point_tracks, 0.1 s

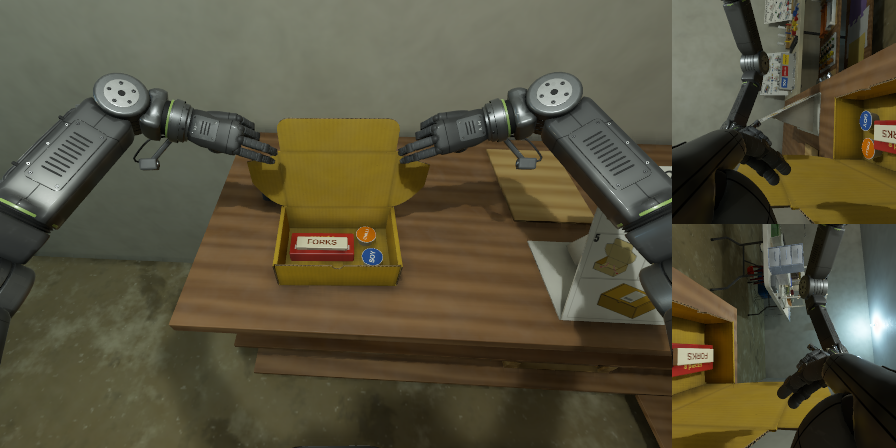R 151 -128 573, -49 6 87, -84 24 -49, 60, tips 13 3 105, 20 76 105, 6 76 105, -8 34 55, -18 33 50. L -145 -127 573, 49 6 87, -84 -24 49, 60, tips 13 -3 105, 20 -75 105, 5 -76 105, -8 -34 55, -18 -32 50. Base. Head 0 50. Camera 1418, 0 -64 -77
0: (476.8, 131.1, 0.469)
1: (433.9, 149.2, 0.593)
2: (402.2, 155.0, 0.554)
3: (0.013, 0.003, 0.105)
4: (0.020, 0.076, 0.105)
5: (0.006, 0.076, 0.105)
6: (-0.008, 0.034, 0.055)
7: (-0.018, 0.033, 0.050)
10: (196.9, 131.7, 0.468)
11: (239.3, 149.7, 0.592)
12: (271.1, 155.5, 0.553)
13: (0.013, -0.003, 0.105)
14: (0.020, -0.075, 0.105)
15: (0.005, -0.076, 0.105)
16: (-0.008, -0.034, 0.055)
17: (-0.018, -0.032, 0.050)
base: (0.000, 0.000, 0.000)
head: (-0.002, 0.880)

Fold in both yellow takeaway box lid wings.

0: (458.5, 137.2, 0.500)
1: (421.4, 154.8, 0.624)
2: (390.5, 160.2, 0.584)
3: (0.013, 0.003, 0.104)
6: (-0.008, 0.034, 0.056)
7: (-0.018, 0.033, 0.051)
10: (215.7, 136.8, 0.501)
11: (252.5, 154.6, 0.625)
12: (283.2, 160.0, 0.585)
16: (-0.009, -0.033, 0.055)
17: (-0.018, -0.032, 0.049)
